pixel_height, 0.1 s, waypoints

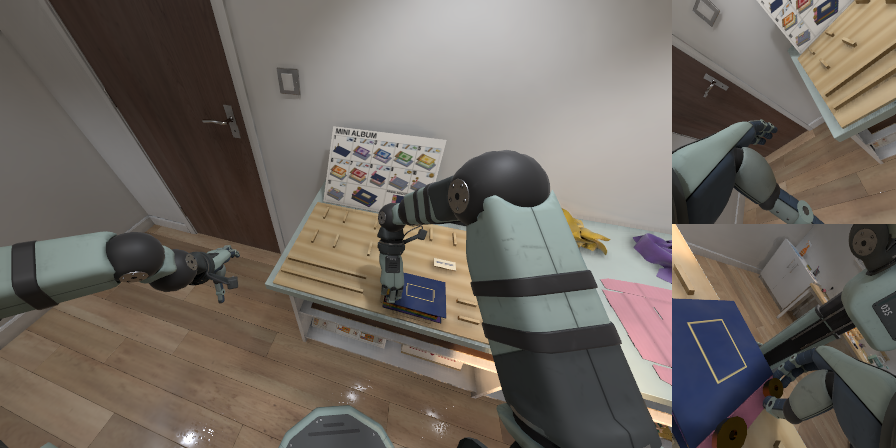R 147 546 294, 1 100 -1, -5 -1 -100, 21, tips 12 21 104, 20 55 105, 5 55 105, -9 34 55. L -269 499 307, 0 100 -1, 7 -1 -100, 81, tips 13 25 94, 18 -104 95, 4 -105 96, -11 -105 93. Base. Camera 615, 0 71 71, 100 0 0

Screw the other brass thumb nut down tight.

R390290069500530501495t500502500i500497500m500497500r500500500 L229276117500500500500t500501500i500501500m500500500r500501501 B500500500
